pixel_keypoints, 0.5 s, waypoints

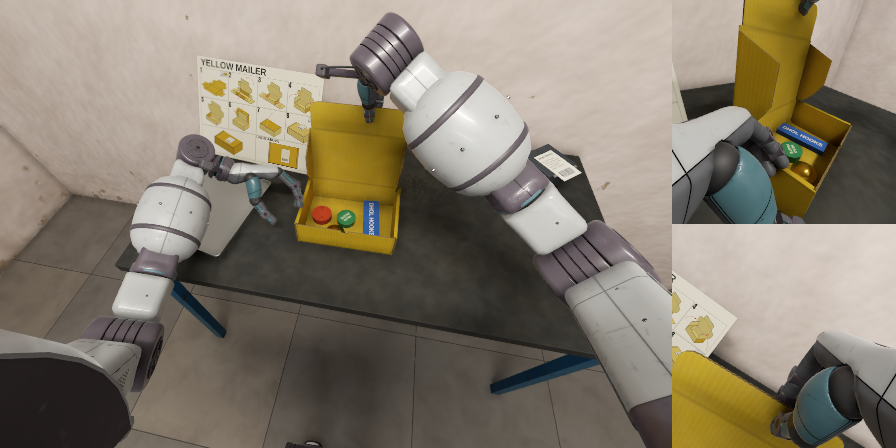R 80 -260 705, 3 43 90, 18 -89 42, 2, tips 22 46 154, 30 66 156, 6 69 155. L -138 -39 821, 48 84 26, -77 54 -33, 61, tips 22 -17 153, 30 -99 155, 6 -99 154. Base. Head 11 54. Camera 1518, 0 -58 -81

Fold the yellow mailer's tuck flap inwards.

R536283486533341503533333495t504536484i499474488m501489494 L426421510434493505462468512t500500500i495500500m501497501 B500500500
